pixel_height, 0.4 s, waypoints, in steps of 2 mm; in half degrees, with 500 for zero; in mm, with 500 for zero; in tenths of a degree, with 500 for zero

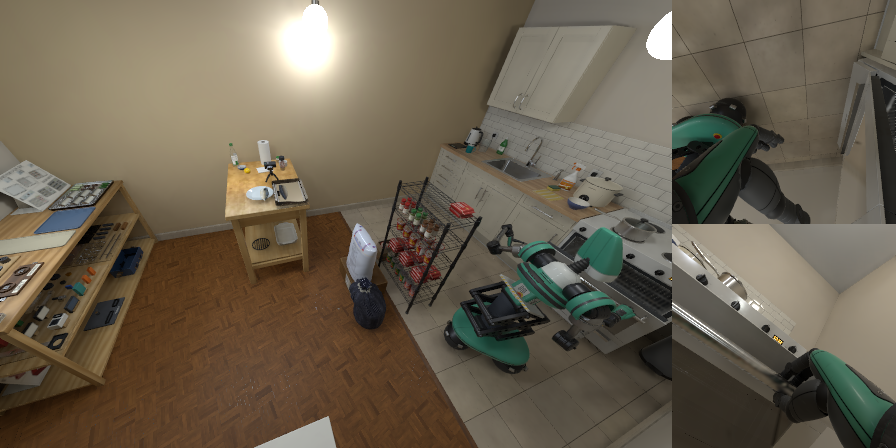R 2010 1309 805, 87 41 28, 39 -91 13, 0, tips 17 41 123, 26 53 125, 4 47 122, -10 43 56, -22 42 51. L 1723 1367 1415, 67 14 -73, 27 -96 7, 96, tips 15 12 123, 21 -104 125, 4 -106 125, -12 -107 121, -28 -104 102. Base. Camera 1978, 3 63 77, 100 -5 0

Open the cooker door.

R610314309500500499500t502530485i495485494m501492494r501499501l501499501 L519247306500500500500t500500500i501498499m500500500r500500500l500500500 B500500500
